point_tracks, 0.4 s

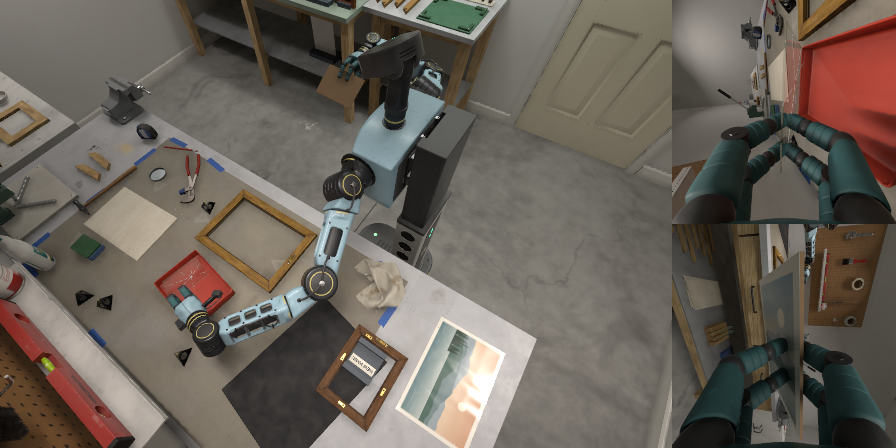R 35 -609 1378, -56 79 -23, -15 -37 -92, 0, tips 18 -3 127, 19 9 132, -19 10 132, -19 -1 126. L -459 204 965, -66 -37 66, 30 67 68, 0, tips 18 8 128, 19 -3 130, -19 -4 129, -19 7 129. Base. Camera 1047, -6 -50 -86
0: (359.0, 58.3, 1.406)
1: (343.7, 79.5, 1.387)
2: (343.1, 75.8, 1.369)
3: (0.018, -0.003, 0.127)
4: (0.019, 0.009, 0.132)
5: (-0.019, 0.010, 0.132)
6: (-0.019, -0.001, 0.126)
10: (194.0, 315.3, 0.887)
11: (180.8, 294.3, 0.972)
12: (176.6, 290.7, 0.959)
13: (0.018, 0.008, 0.128)
14: (0.019, -0.003, 0.130)
15: (-0.019, -0.004, 0.129)
16: (-0.019, 0.007, 0.129)
base: (0.000, 0.000, 0.000)

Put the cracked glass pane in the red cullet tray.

0: (359.0, 58.3, 1.406)
1: (343.6, 79.5, 1.387)
2: (343.0, 75.8, 1.369)
3: (0.019, 0.007, 0.123)
4: (0.019, -0.034, 0.090)
5: (-0.019, -0.034, 0.088)
6: (-0.019, 0.019, 0.117)
10: (202.1, 319.9, 0.937)
11: (188.0, 298.7, 1.020)
12: (184.2, 295.4, 1.006)
13: (0.018, -0.006, 0.122)
14: (0.019, 0.037, 0.085)
15: (-0.019, 0.035, 0.086)
16: (-0.020, -0.021, 0.113)
